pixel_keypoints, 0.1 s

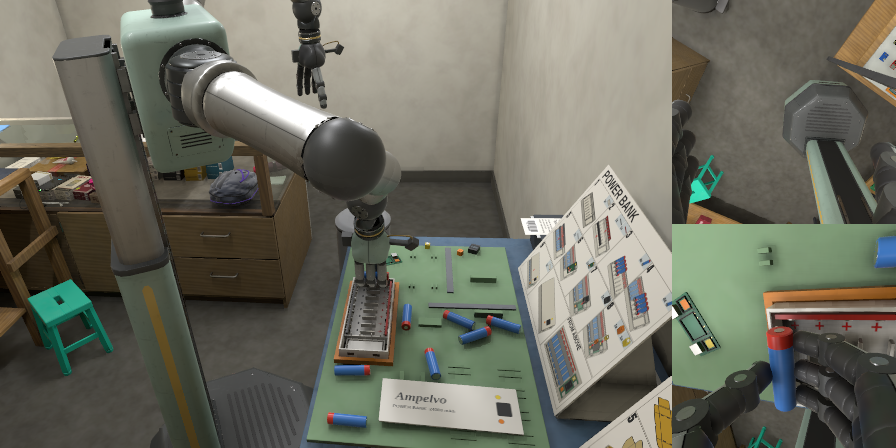R 82 108 1153, 11 66 74, -13 75 -65, 14, tips 0 -17 144, 23 15 147, 0 15 146, -23 14 147. L -60 -362 1498, 7 86 50, 34 45 -83, 126, tips 0 76 145, 23 -74 147, 0 -74 147, -23 -74 147. Base. Camera 735, -7 -86 -50

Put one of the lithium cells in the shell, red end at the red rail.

R533523503536570499536581506t500509497i500495498m500495498r500494498 L474243500 B500500500
